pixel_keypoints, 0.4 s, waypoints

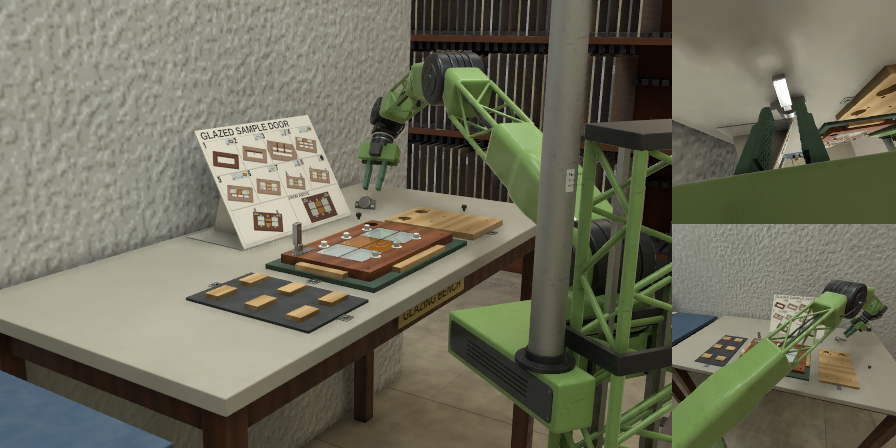R 101 -98 2243, -22 93 -29, 92 10 -39, 28. Base. Camera 497, 0 -97 -25

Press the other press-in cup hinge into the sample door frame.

R543393499526449499542451499 B500500500
